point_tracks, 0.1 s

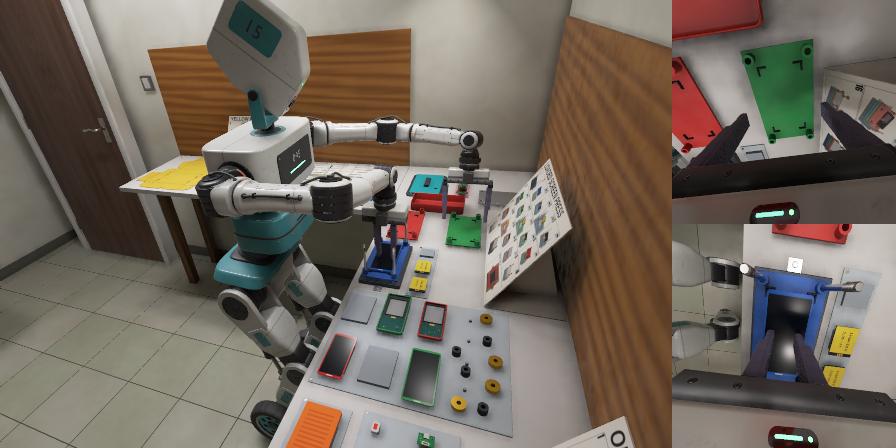R 157 89 1149, 9 86 50, 93 10 -35, 34. L 441 -24 1267, 0 96 28, 94 9 -34, 122. Base. Camera 1516, -9 -86 -50
0: (384.2, 218.3, 1.089)
1: (376.9, 250.6, 1.159)
2: (393.7, 252.8, 1.140)
10: (466.7, 181.3, 1.234)
11: (485.5, 217.8, 1.244)
12: (442.0, 214.2, 1.291)
base: (0.000, 0.000, 0.000)

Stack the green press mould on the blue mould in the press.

0: (384.6, 222.2, 1.095)
1: (377.1, 254.0, 1.165)
2: (393.9, 256.3, 1.146)
10: (467.4, 183.8, 1.238)
11: (485.5, 220.0, 1.248)
12: (443.4, 216.5, 1.294)
